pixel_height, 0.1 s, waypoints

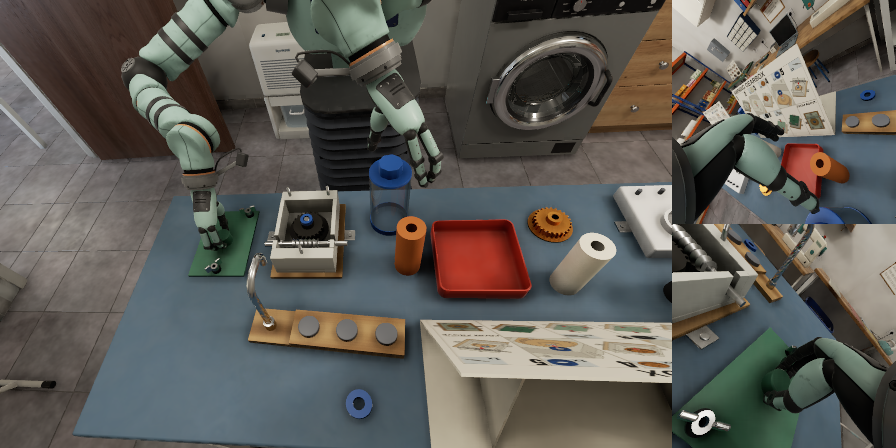R -296 580 416, 1 100 1, -6 1 -100, 25, tips 13 19 105, 18 57 105, 3 56 105. L 50 348 362, 0 100 0, -67 0 74, 81, tips 13 10 103, 18 -89 104, 3 -90 105. Base. Camera 601, -8 80 60, 99 10 0

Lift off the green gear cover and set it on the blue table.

R221236021500500500505t500497500i500503500m500503500 L397161252500502500500 B500500500
